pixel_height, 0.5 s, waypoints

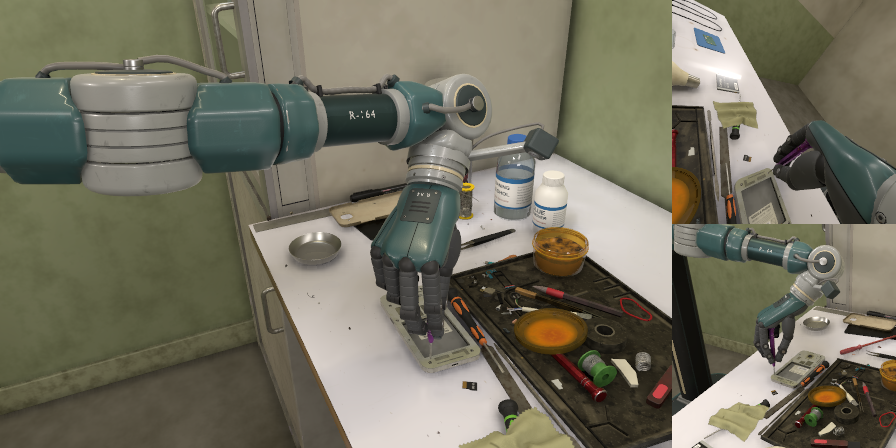R 70 384 468, 1 99 -14, -48 -12 -87, 0, tips 16 40 125, 24 55 126, 6 56 125, -10 41 61, -21 40 55. Camera 447, -4 49 87, 100 8 0

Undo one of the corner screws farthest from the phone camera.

R430326055500500500499t500504498i499497499m500498499r500500500l500500500
